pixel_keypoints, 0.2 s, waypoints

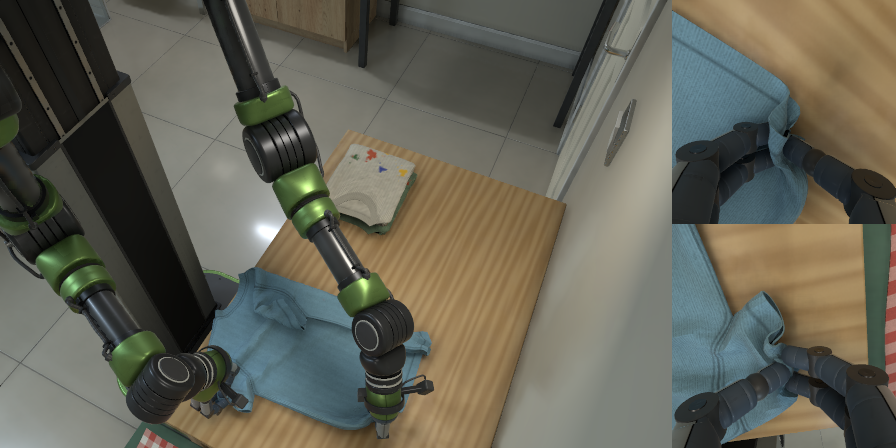R -210 314 998, 1 57 82, -55 69 -47, 0, tips 0 -4 140, 12 7 144, -12 7 144. L 77 346 997, 0 57 82, 7 82 -56, 0, tips 0 7 141, 12 -9 144, -12 -10 144. Base. Camera 1805, -1 -59 -81

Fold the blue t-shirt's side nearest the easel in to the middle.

R372720500t500519489i500482491m500482491 L546747503542786503540769503t500491496i500508497m500509497 B500500500
